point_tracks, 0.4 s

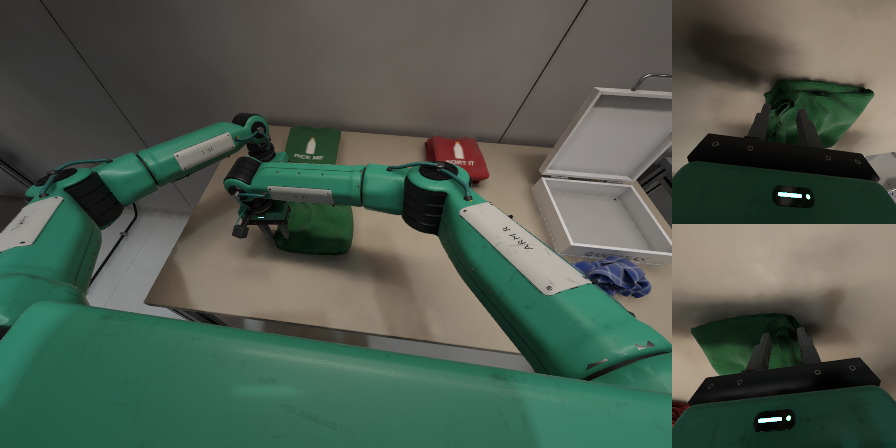R -160 26 716, 13 57 81, -99 1 16, 38. L -163 -95 801, 25 70 66, 96 -11 -25, 39. Base. Head 8 55. Camera 1474, 0 -57 -82
0: (260.5, 204.7, 0.619)
1: (286.7, 232.4, 0.711)
2: (266.4, 232.5, 0.720)
10: (264.5, 157.7, 0.721)
11: (290.3, 190.5, 0.794)
12: (272.8, 193.2, 0.808)
base: (0.000, 0.000, 0.000)
head: (0.139, 0.960)

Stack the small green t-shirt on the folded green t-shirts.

0: (261.8, 198.3, 0.594)
1: (286.1, 228.0, 0.689)
2: (264.7, 227.4, 0.695)
10: (265.2, 148.5, 0.699)
11: (289.0, 184.0, 0.776)
12: (270.5, 185.7, 0.787)
